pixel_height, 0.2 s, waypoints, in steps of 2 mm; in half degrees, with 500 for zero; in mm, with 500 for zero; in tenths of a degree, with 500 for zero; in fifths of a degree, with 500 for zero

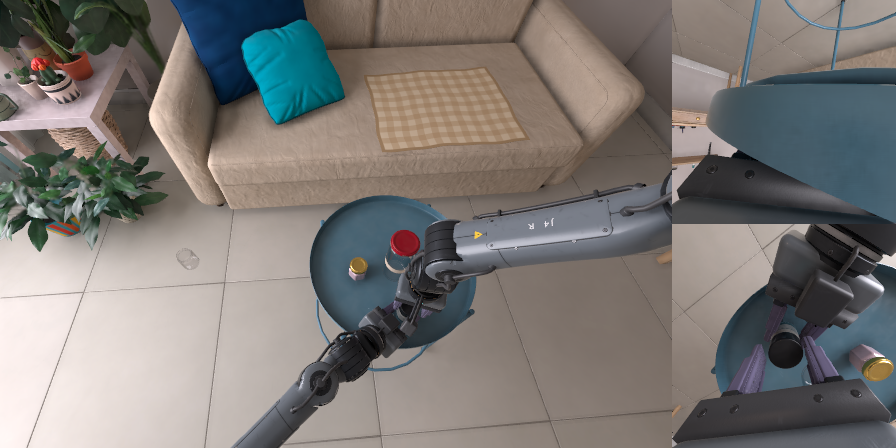R 175 718 217, 0 100 0, -96 0 29, 54. L 172 769 218, 70 43 57, -63 0 78, 44. Base. Head -6 58. Camera 1300, 0 85 53, 100 0 0

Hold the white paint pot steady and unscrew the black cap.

R410305291500500500501 L405311266500500500490 B500500500
